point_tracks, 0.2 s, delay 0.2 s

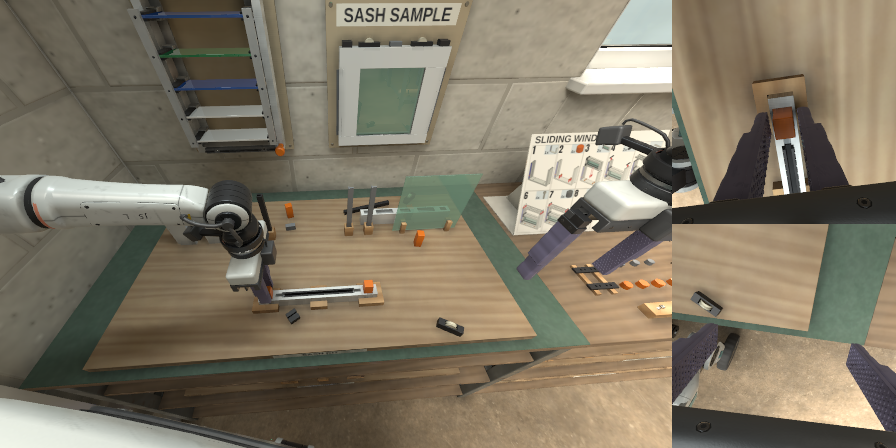R 389 74 401, 0 69 72, 100 -5 5, 128. L -160 153 542, 0 69 72, -7 -72 69, 28. Base. Head 10 46. Camera 570, 0 -70 -72
0: (628.5, 215.9, 0.315)
1: (523.3, 269.3, 0.398)
2: (606.6, 264.1, 0.405)
10: (252.0, 259.2, 0.456)
11: (266.4, 280.7, 0.559)
12: (263.7, 299.7, 0.526)
base: (0.000, 0.000, 0.000)
head: (0.176, 0.800)

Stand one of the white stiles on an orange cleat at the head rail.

10: (241.3, 244.2, 0.441)
11: (258.7, 265.4, 0.551)
12: (253.7, 293.0, 0.502)
head: (0.174, 0.798)
